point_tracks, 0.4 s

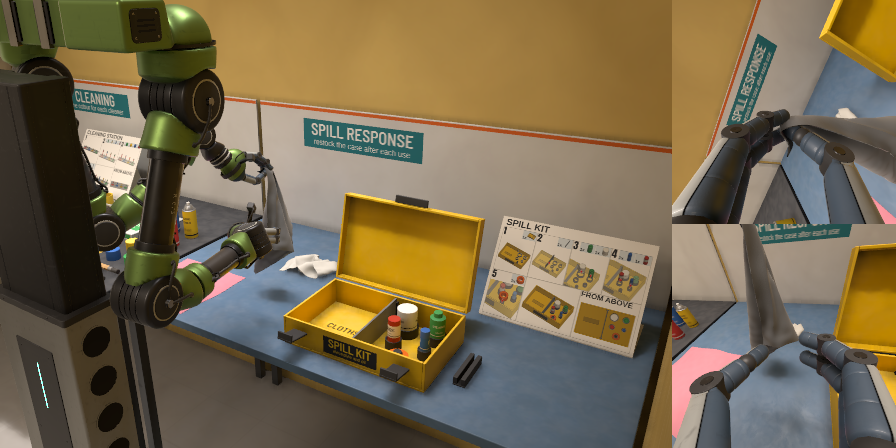R -196 26 1636, 30 -3 95, 95 10 -30, 33, tips 0 -26 145, 12 25 147, -12 24 146. L -204 -159 1719, 68 3 73, 7 99 -11, 0, tips 0 5 145, 12 -2 147, -12 -2 147. Base. Camera 1736, -1 -93 -38
0: (244.7, 234.4, 1.522)
1: (255.4, 231.4, 1.644)
2: (272.9, 233.4, 1.628)
3: (0.000, -0.026, 0.145)
4: (0.012, 0.025, 0.147)
5: (-0.012, 0.024, 0.146)
10: (231.3, 163.9, 1.631)
11: (264.9, 171.7, 1.718)
12: (264.5, 164.9, 1.720)
13: (0.000, 0.005, 0.145)
14: (0.012, -0.002, 0.147)
15: (-0.012, -0.002, 0.147)
base: (0.000, 0.000, 0.000)

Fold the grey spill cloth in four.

0: (244.7, 234.3, 1.522)
1: (255.3, 231.4, 1.644)
2: (272.9, 233.4, 1.628)
4: (0.012, 0.025, 0.146)
5: (-0.012, 0.025, 0.146)
10: (238.0, 157.7, 1.620)
11: (266.1, 171.2, 1.717)
12: (264.7, 165.1, 1.724)
13: (0.000, -0.015, 0.134)
14: (0.012, 0.015, 0.138)
15: (-0.012, 0.016, 0.138)
